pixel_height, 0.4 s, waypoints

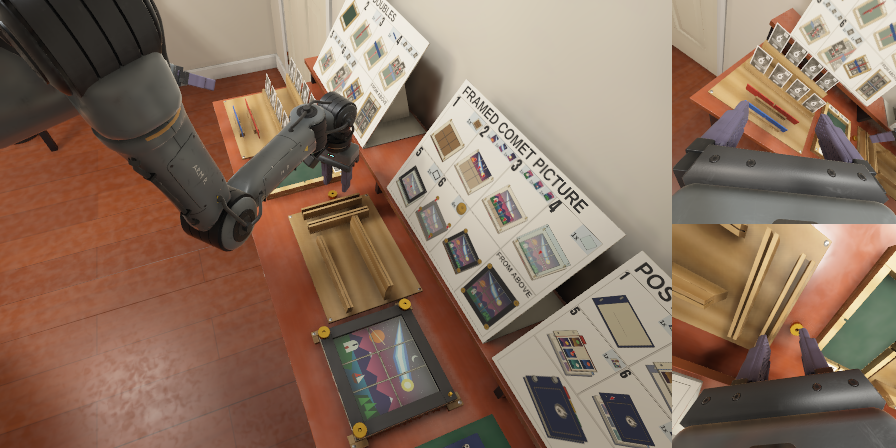R -2 732 720, 0 100 0, -87 0 50, 42. L -374 635 1012, 76 53 38, 60 -34 -72, 94. Base. Camera 807, 0 78 62, 100 1 0

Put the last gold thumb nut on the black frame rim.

R332185038500439500500 L202081172500500500500 B500500500
